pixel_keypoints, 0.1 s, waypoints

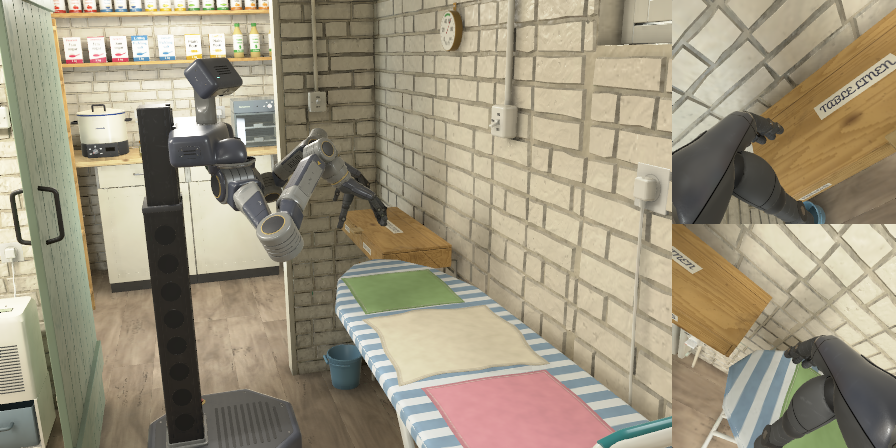R 70 -4 1796, 3 96 27, 97 -9 22, 96, tips 15 -12 123, 21 106 124, 4 106 125, -13 107 122, -28 104 102. L 55 -97 2281, 3 96 27, -97 9 -22, 96, tips 15 12 123, 21 -106 124, 4 -106 125, -13 -107 122, -28 -104 102. Base. Camera 651, -3 -96 -26

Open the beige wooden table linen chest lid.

R525434502505499502544495502 L514409502500461502531457502 B478486500
